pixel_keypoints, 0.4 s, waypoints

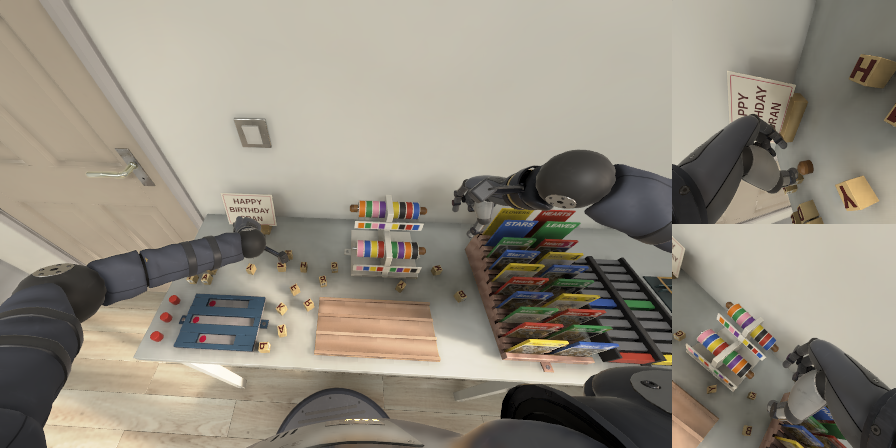R 273 -11 530, 0 64 77, -12 -76 63, 37, tips 15 11 124, 15 82 125, 6 44 74, -10 40 66, -21 39 59. L -302 55 797, -62 42 66, -14 77 -62, 20, tips 15 -23 125, 15 -71 125, 6 -43 74, -10 -40 66, -22 -39 60. Base. Camera 1507, 0 -64 -77

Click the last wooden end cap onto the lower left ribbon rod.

R652425500631504504621479496t500500500i500500500m500500500r500500500l500501500 L417511521395536507399521508t500500500i500500500m500500500r500500500l500500500 B500500500
